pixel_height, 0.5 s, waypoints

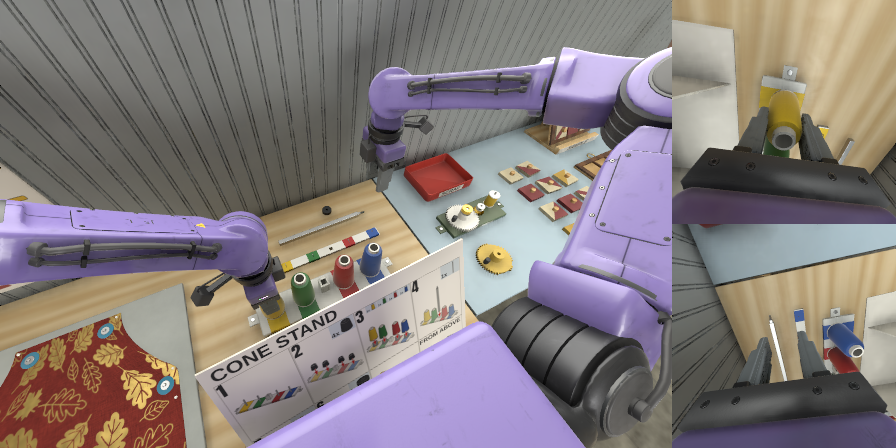R 97 464 468, 0 100 0, 42 0 -91, 38. L -141 547 211, 0 100 -1, -42 1 91, 43. Base. Head -25 54. Camera 636, 0 81 59, 100 0 0

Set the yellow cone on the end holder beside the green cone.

R376179172501501500500 L268298078500500500490
